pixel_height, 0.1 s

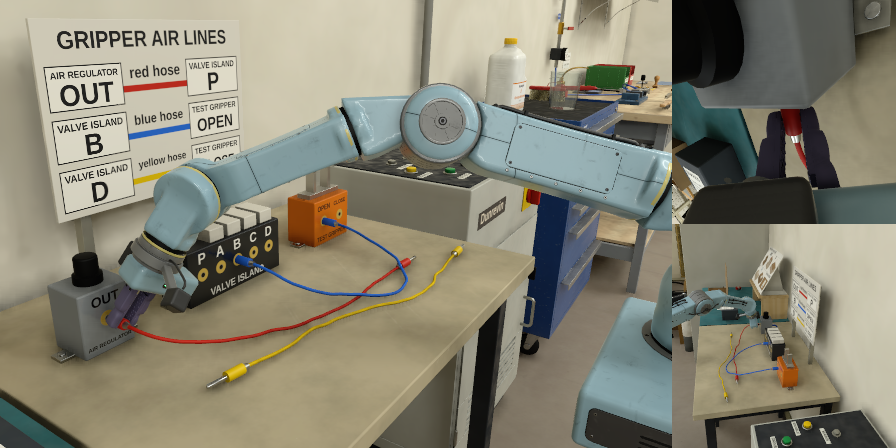R -285 376 694, -53 82 -20, 51 50 71, 13. Base. Camera 436, 0 33 94, 100 -1 0

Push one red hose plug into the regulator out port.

R112314060501500502487 B500500500
